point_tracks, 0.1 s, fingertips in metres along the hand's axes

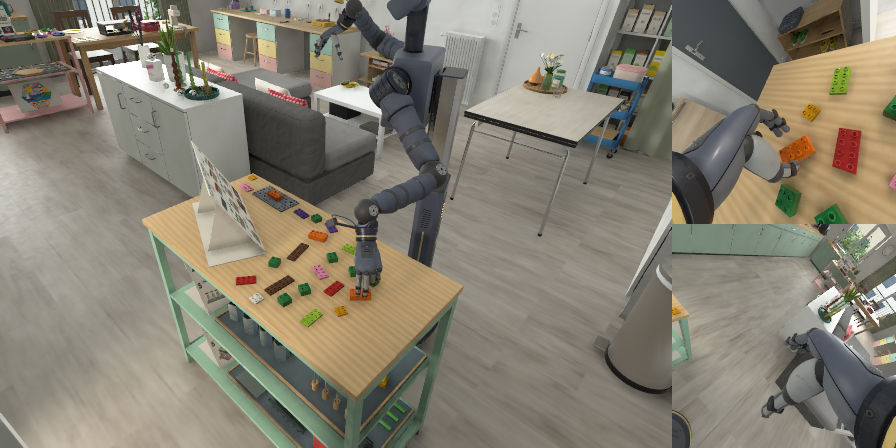R -33 -748 1820, -3 82 57, -92 -24 30, 96, tips 15 -12 123, 21 106 124, 4 106 125, -13 107 122, -28 104 102. L 72 183 1215, -3 82 57, -4 -57 82, 48, tips 15 -15 124, 24 -78 125, 7 -78 125, -10 -40 66, -21 -39 59. Base. Camera 893, 3 -82 -57
0: (328.1, 25.5, 1.752)
1: (339.7, 56.6, 1.803)
2: (315.8, 53.6, 1.838)
3 thumb: (0.015, -0.012, 0.123)
4 index: (0.021, 0.106, 0.124)
5 middle: (0.004, 0.106, 0.125)
6 ring: (-0.013, 0.107, 0.122)
7 little: (-0.028, 0.104, 0.102)
10: (362.0, 252.9, 1.147)
11: (358.4, 276.7, 1.243)
12: (360.4, 292.5, 1.187)
13 thumb: (0.015, -0.015, 0.124)
14 index: (0.024, -0.078, 0.125)
15 middle: (0.007, -0.078, 0.125)
16 ring: (-0.010, -0.040, 0.066)
17 little: (-0.021, -0.039, 0.059)
base: (0.000, 0.000, 0.000)

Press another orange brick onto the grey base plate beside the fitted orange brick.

0: (328.2, 25.5, 1.752)
1: (339.8, 56.5, 1.803)
2: (315.9, 53.5, 1.838)
10: (362.0, 252.9, 1.147)
11: (358.3, 276.8, 1.243)
12: (360.3, 292.5, 1.188)
13 thumb: (0.015, -0.016, 0.124)
16 ring: (-0.010, -0.040, 0.065)
17 little: (-0.022, -0.040, 0.059)
